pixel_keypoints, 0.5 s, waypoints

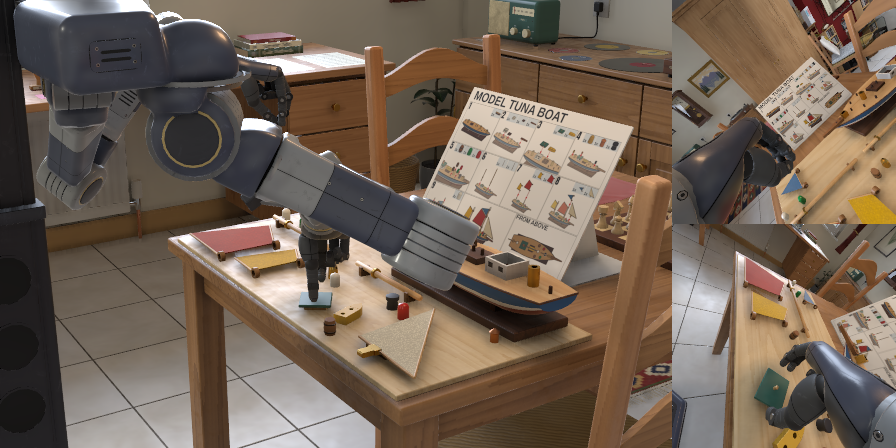R -34 95 1592, 0 95 33, 4 -33 94, 64, tips 15 8 124, 24 87 125, 7 87 125, -10 40 66, -21 39 59. L -103 -186 1752, 34 86 39, -90 42 -14, 0, tips 15 -42 124, 24 -50 125, 6 -50 125, -10 -41 60, -22 -41 55. Base. Camera 651, -1 -95 -32

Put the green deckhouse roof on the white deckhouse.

R477501504476620506480591503t500502500i500498500m500498500r500500500l500500500 L416248500435345500447337500t500497499i500502500m500502499r500500500l500500500 B500500500
